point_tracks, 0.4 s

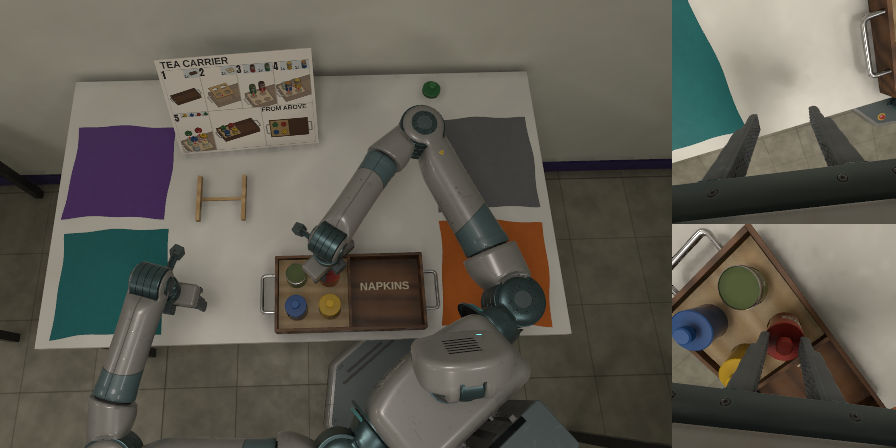R -18 122 1334, 0 32 95, 71 -66 23, 41. L -366 197 1262, 0 32 95, 99 14 -5, 67. Base. Camera 1417, 0 -32 -95
0: (327.6, 257.9, 1.221)
1: (319.8, 277.7, 1.328)
2: (336.4, 261.8, 1.341)
10: (171.9, 293.8, 1.148)
11: (203.9, 305.4, 1.260)
12: (169.4, 300.3, 1.264)
base: (0.000, 0.000, 0.000)

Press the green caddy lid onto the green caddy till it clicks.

0: (328.7, 252.1, 1.199)
1: (320.7, 272.6, 1.306)
2: (337.7, 256.6, 1.320)
10: (172.0, 293.9, 1.148)
11: (204.0, 305.4, 1.260)
12: (169.4, 300.4, 1.264)
